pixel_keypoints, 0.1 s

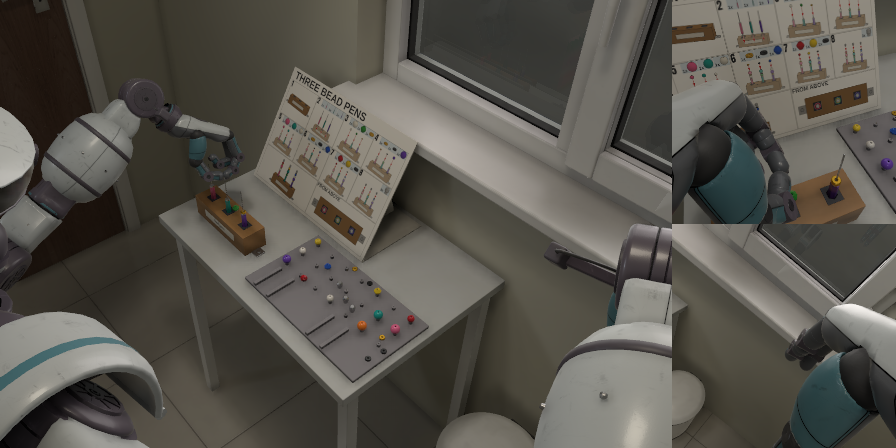R 345 142 811, -1 75 67, 64 -51 58, 119, tips 21 -14 152, 30 130 154, 6 130 155. L -253 -100 1544, 24 93 29, -80 36 -48, 0, tips 24 -49 133, 28 -66 135, 9 -54 93. Base. Camera 1823, 0 -74 -67

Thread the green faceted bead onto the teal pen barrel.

R820572500 L372347493384427493392422493t500505500i499494500m500500500 B500500500
